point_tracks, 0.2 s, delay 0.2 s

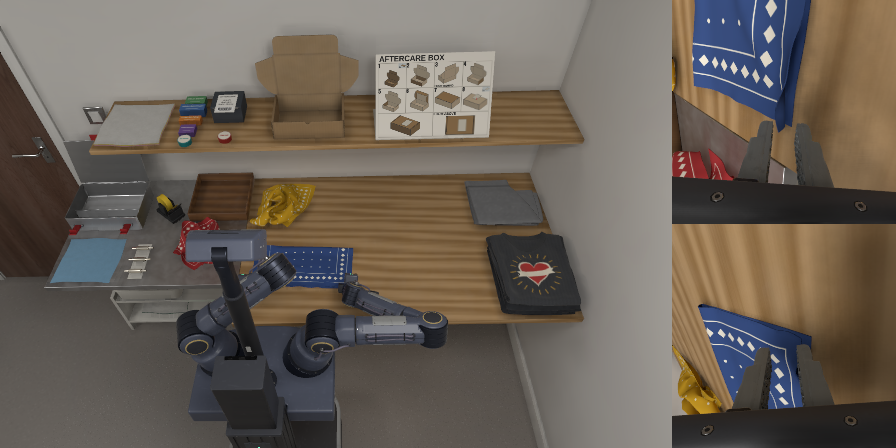R 49 237 1936, -5 -5 100, -7 100 4, 21. L -339 240 1949, 4 -5 100, 1 100 5, 18. Base. Camera 2449, -3 -66 -75
0: (349.9, 288.9, 1.817)
1: (347.9, 278.1, 1.936)
2: (347.2, 288.6, 1.937)
10: (242.2, 289.4, 1.830)
11: (249.1, 288.6, 1.950)
12: (249.0, 279.0, 1.948)
base: (0.000, 0.000, 0.000)

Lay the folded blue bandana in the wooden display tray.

0: (349.8, 289.3, 1.813)
1: (347.8, 278.5, 1.931)
2: (347.1, 289.0, 1.933)
10: (241.8, 290.0, 1.825)
11: (248.9, 289.5, 1.946)
12: (248.7, 279.1, 1.944)
